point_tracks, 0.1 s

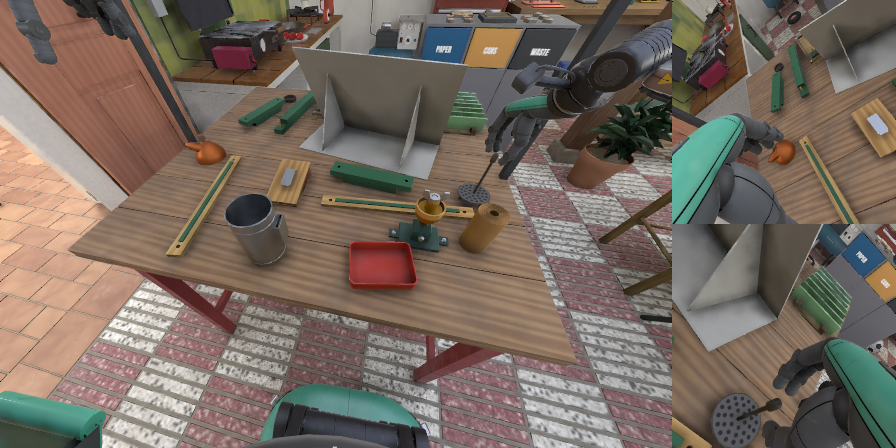R 349 -153 488, 2 64 77, 3 -77 64, 33, tips 15 23 124, 24 70 125, 6 72 125, -10 40 66, -22 39 59. L -307 -231 282, 3 64 77, -15 76 -63, 96, tips 15 12 123, 21 -106 124, 4 -106 125, -13 -107 122, -28 -104 102. Base. Head 9 40. Camera 425, -3 -64 -77
0: (534.3, 90.8, 0.396)
1: (503.5, 158.9, 0.471)
2: (492.9, 144.9, 0.505)
3: (0.015, 0.023, 0.124)
4: (0.024, 0.070, 0.125)
5: (0.006, 0.072, 0.125)
6: (-0.010, 0.040, 0.066)
7: (-0.022, 0.039, 0.059)
10: (-35.8, -145.3, 0.191)
11: (42.5, 49.7, 0.246)
12: (122.0, 26.7, 0.319)
13: (0.015, 0.012, 0.123)
14: (0.021, -0.106, 0.124)
15: (0.004, -0.106, 0.125)
16: (-0.013, -0.107, 0.122)
17: (-0.028, -0.104, 0.102)
base: (0.000, 0.000, 0.000)
head: (0.151, 0.701)

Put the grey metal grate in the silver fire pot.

0: (530.4, 97.0, 0.404)
1: (500.2, 162.1, 0.481)
2: (491.1, 149.7, 0.511)
3: (0.015, 0.026, 0.124)
4: (0.024, 0.066, 0.125)
5: (0.006, 0.068, 0.125)
7: (-0.021, 0.040, 0.058)
10: (-36.4, -145.6, 0.190)
11: (42.1, 49.7, 0.246)
12: (121.7, 26.6, 0.319)
head: (0.150, 0.698)
